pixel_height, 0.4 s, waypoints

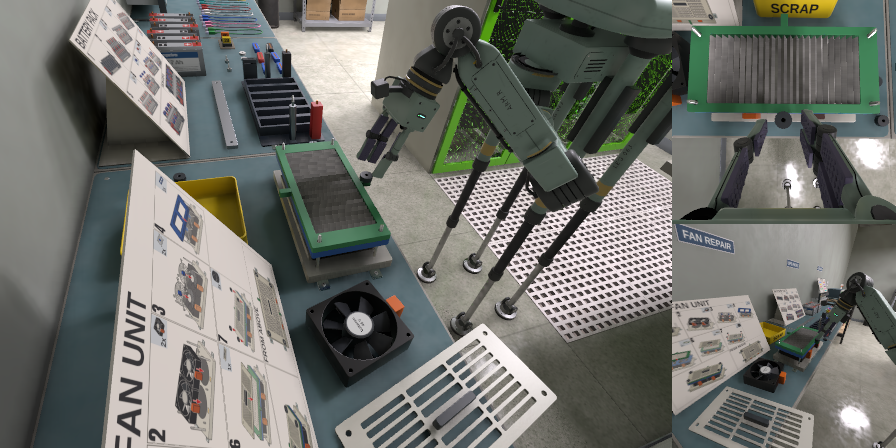R 113 382 569, -35 93 -12, -32 0 95, 42. Base. Camera 513, 7 70 71, 100 -9 0

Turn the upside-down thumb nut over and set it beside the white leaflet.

R368161131513500459500 B500500500
